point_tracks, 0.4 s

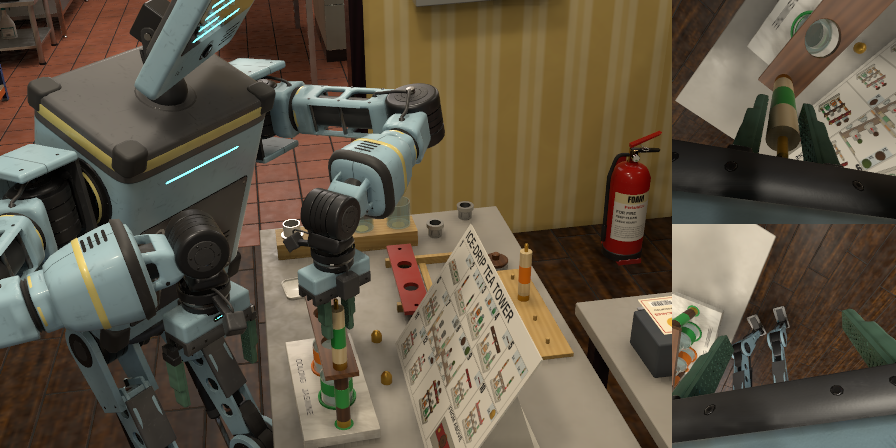R -164 207 1177, 6 88 48, -68 39 -62, 110. L 3 167 1404, 5 88 48, 79 -33 52, 32. Base. Camera 1055, -6 -87 -48
0: (205.1, 300.9, 1.120)
1: (251.3, 350.7, 1.218)
2: (178.8, 397.5, 1.137)
10: (332.8, 262.2, 1.346)
11: (349.0, 318.4, 1.417)
12: (324.0, 330.8, 1.390)
base: (0.000, 0.000, 0.000)

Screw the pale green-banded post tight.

0: (205.0, 301.0, 1.120)
1: (251.2, 350.9, 1.218)
2: (178.7, 397.6, 1.137)
10: (332.5, 262.5, 1.345)
11: (341.1, 318.1, 1.419)
12: (331.8, 331.3, 1.388)
